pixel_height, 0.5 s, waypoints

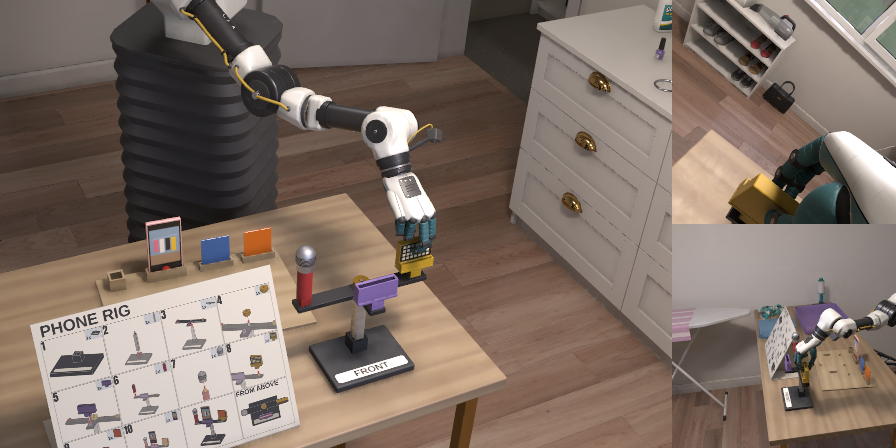R 210 1134 1543, 2 100 -3, 49 -3 -87, 11, tips 16 34 124, 24 61 125, 6 60 126, -10 43 56, -22 42 51. Base. Camera 1373, 3 58 81, 100 -5 0

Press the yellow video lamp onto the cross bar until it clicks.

R412248223500500500489t503532485i497485494m499483491r500500500l500500501 B500500500
